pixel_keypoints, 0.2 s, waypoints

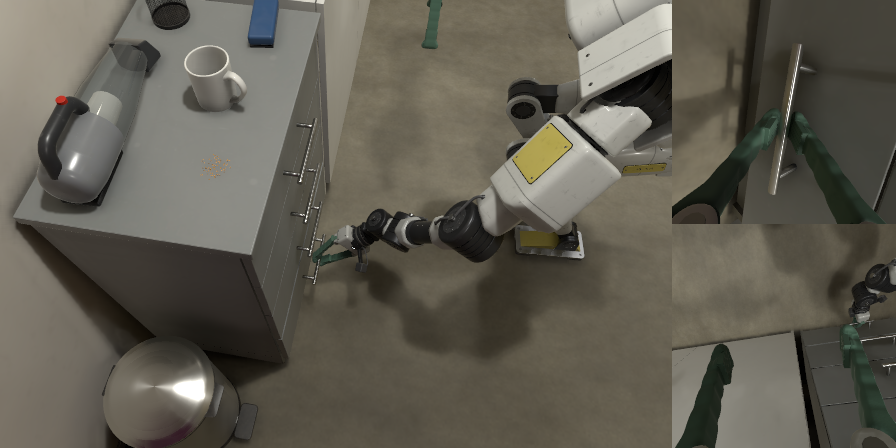R 216 -452 1109, 4 49 87, -17 86 -48, 124. L -50 104 1493, -72 40 56, -69 -45 -57, 10. Camera 1521, -1 -49 -87

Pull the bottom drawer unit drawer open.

R603133499597168499592232499 L531531496498552498503556494
